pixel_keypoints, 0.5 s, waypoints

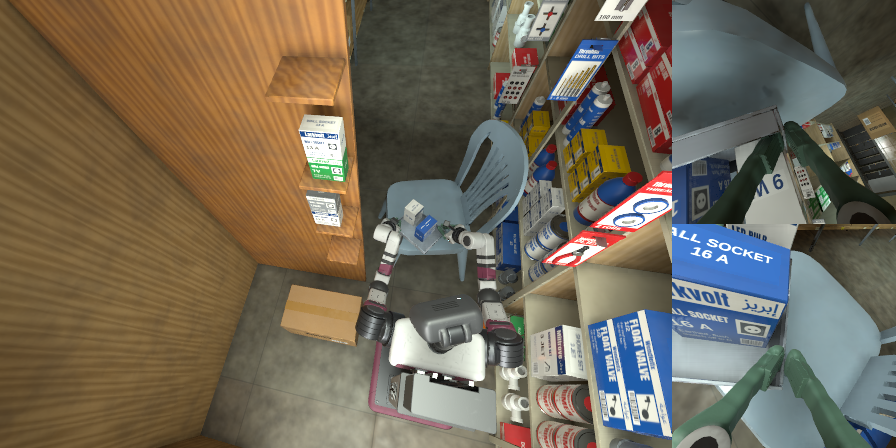R 498 19 1449, -28 -24 93, 79 -61 8, 3. L 295 -11 1500, 47 -25 85, -77 -59 25, 3. Camera 1888, -11 -46 -88

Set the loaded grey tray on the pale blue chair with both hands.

R617511536603500535605498534 L553489548561481541563483543
